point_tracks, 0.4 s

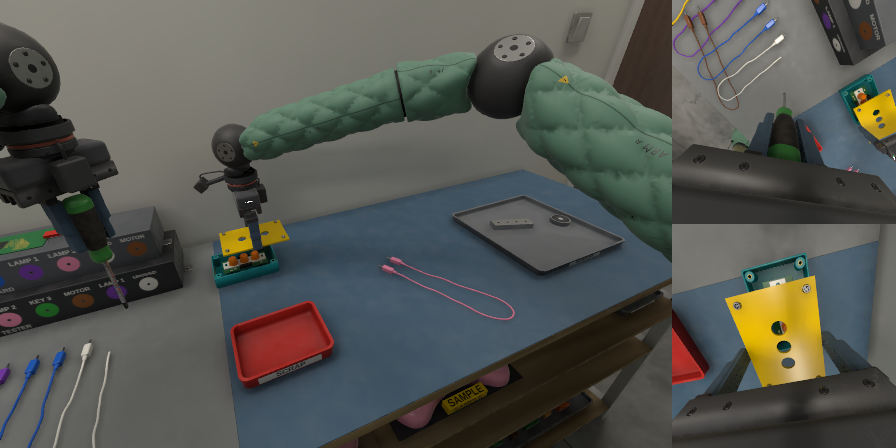R -198 21 738, 4 86 51, -39 -45 80, 99. L -341 16 433, 4 86 51, 42 -47 77, 29. Base. Camera 487, -4 -86 -51
0: (242.1, 185.2, 0.677)
1: (256.7, 244.5, 0.690)
2: (247.7, 220.6, 0.786)
10: (46.2, 150.2, 0.372)
11: (107.7, 226.0, 0.452)
12: (71.3, 243.8, 0.414)
base: (0.000, 0.000, 0.000)

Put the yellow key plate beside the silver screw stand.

0: (286.2, 178.6, 0.691)
1: (299.0, 235.9, 0.707)
2: (286.1, 215.2, 0.795)
10: (46.9, 149.8, 0.373)
11: (101.6, 228.8, 0.445)
12: (79.2, 239.7, 0.422)
